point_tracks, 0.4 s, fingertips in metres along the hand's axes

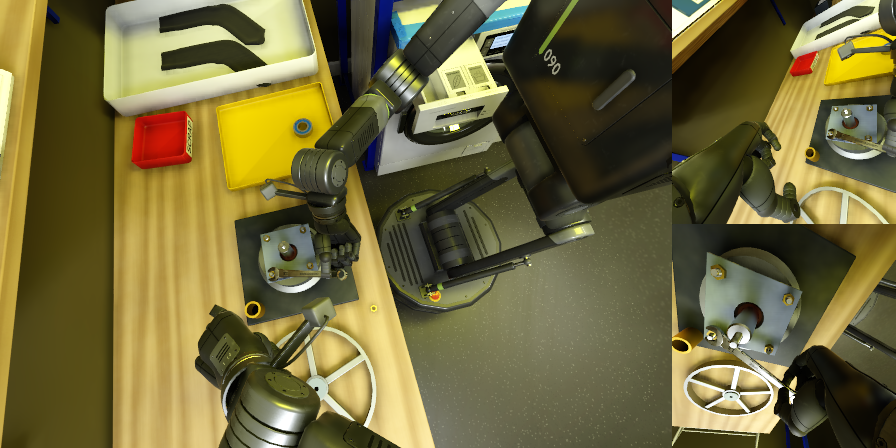R -10 109 598, 1 100 1, 27 -1 96, 0, tips 18 39 106, 19 52 107, 7 45 63, -10 43 56, -22 42 50. L -125 170 476, 6 31 95, 84 49 -21, 32, tips 15 -14 108, 16 -79 109, 6 -43 74, -10 -40 66, -22 -39 60. Base. Camera 710, -6 -31 -95
0: (329.5, 217.4, 0.597)
1: (328.4, 280.4, 0.588)
2: (331.4, 278.5, 0.608)
3 thumb: (0.018, 0.039, 0.106)
4 index: (0.019, 0.052, 0.107)
5 middle: (0.007, 0.045, 0.063)
6 ring: (-0.010, 0.043, 0.056)
7 little: (-0.022, 0.042, 0.050)
10: (222.1, 336.0, 0.362)
11: (267.0, 343.0, 0.470)
12: (240.3, 323.8, 0.481)
13 thumb: (0.015, -0.014, 0.108)
14 index: (0.016, -0.079, 0.109)
15 middle: (0.006, -0.043, 0.074)
16 ring: (-0.010, -0.040, 0.066)
17 little: (-0.022, -0.039, 0.060)
base: (0.000, 0.000, 0.000)

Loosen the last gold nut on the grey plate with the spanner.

0: (323.9, 211.3, 0.601)
1: (329.2, 273.6, 0.592)
2: (331.8, 271.7, 0.611)
3 thumb: (0.022, 0.062, 0.091)
4 index: (0.025, 0.029, 0.084)
10: (222.1, 335.9, 0.362)
11: (267.0, 343.1, 0.470)
12: (240.3, 323.8, 0.481)
13 thumb: (0.016, -0.014, 0.109)
15 middle: (0.006, -0.044, 0.074)
17 little: (-0.021, -0.039, 0.059)
